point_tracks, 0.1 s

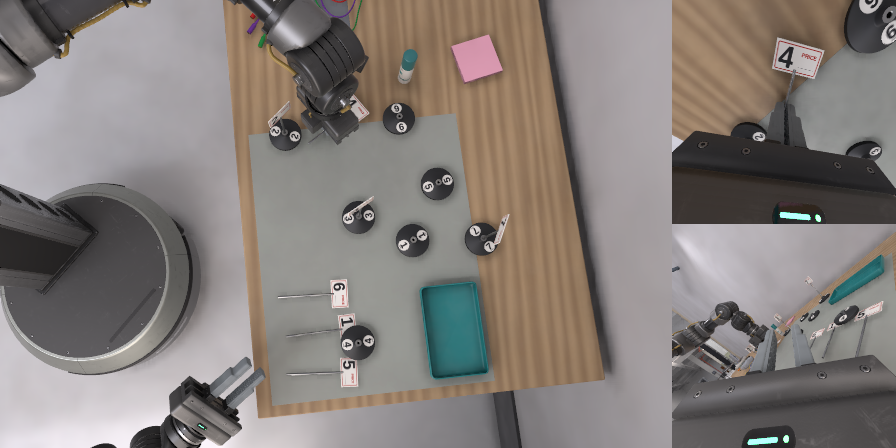R -134 231 902, 74 -67 -4, 60 64 48, 22. L -14 -178 1056, 0 15 99, 63 77 -12, 3. Camera 1037, 0 -15 -99
0: (193.4, 420.7, 0.908)
1: (240.5, 363.7, 0.892)
2: (258.5, 377.5, 0.912)
10: (326.2, 101.9, 0.937)
11: (331.2, 130.3, 1.055)
12: (323.4, 121.0, 1.057)

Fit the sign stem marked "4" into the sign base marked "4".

0: (193.2, 420.7, 0.907)
1: (240.2, 363.7, 0.892)
2: (258.3, 377.5, 0.912)
10: (322.2, 95.6, 0.902)
11: (329.5, 127.1, 1.018)
12: (323.1, 118.3, 1.021)
